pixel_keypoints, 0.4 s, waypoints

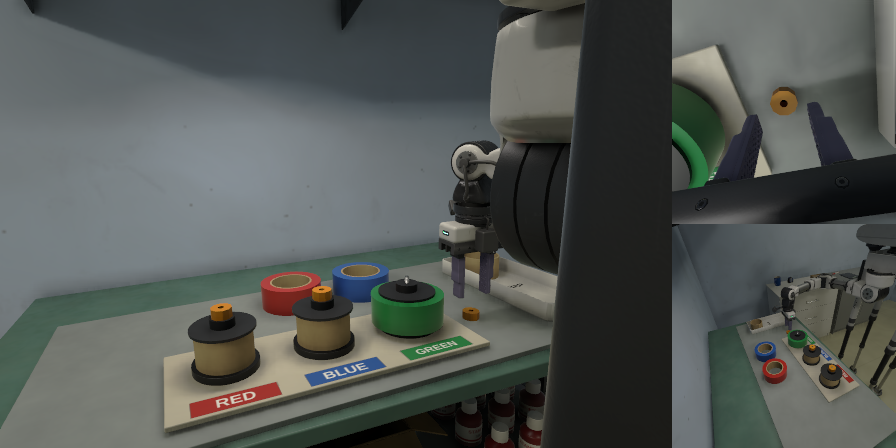R 241 113 750, 3 98 21, 94 -10 32, 44. Base. Camera 1140, -4 -98 -21

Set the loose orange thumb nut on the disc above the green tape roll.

R635531513619632511647622514 B500500500
